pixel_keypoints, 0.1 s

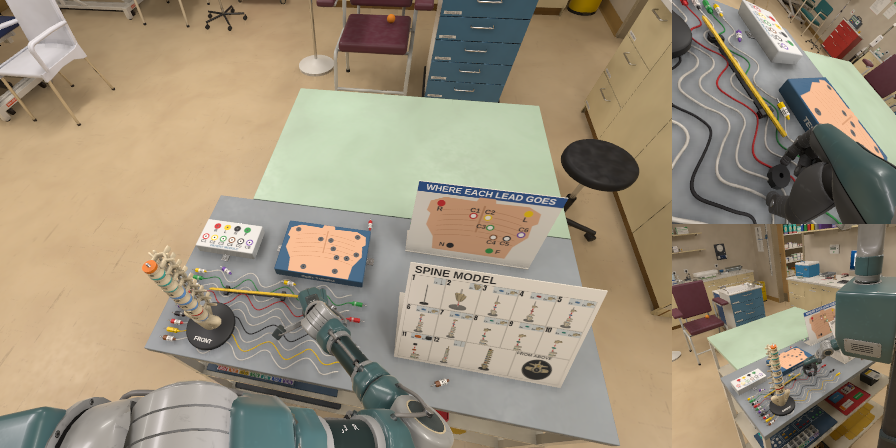R -73 261 988, 5 58 82, -33 -76 56, 22, tips 15 21 124, 15 72 125, 7 43 74, -10 40 66, -22 39 59. Base. Camera 969, -5 -58 -82

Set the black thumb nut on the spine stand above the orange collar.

R469607500476639502472623497t500504500i500496500m500501500r500500499l501500500
